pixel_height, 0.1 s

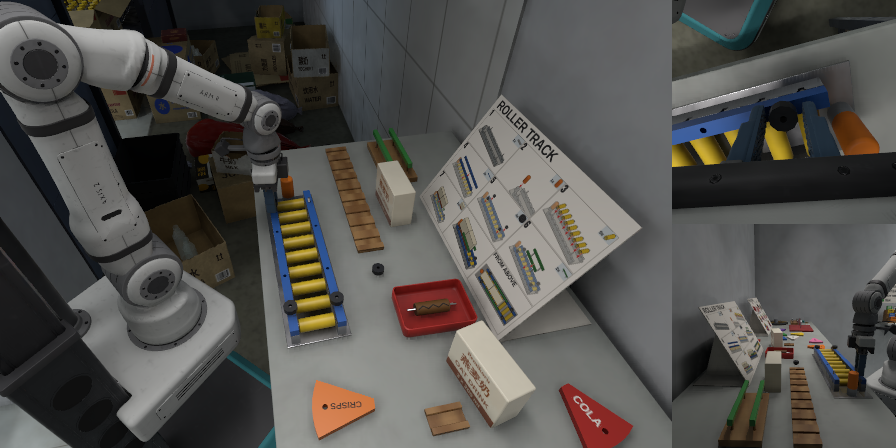R -153 618 722, 0 100 1, -4 -1 100, 33. Base. Camera 683, -1 69 72, 100 1 0

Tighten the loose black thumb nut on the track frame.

R271201064500448499500 B500500500
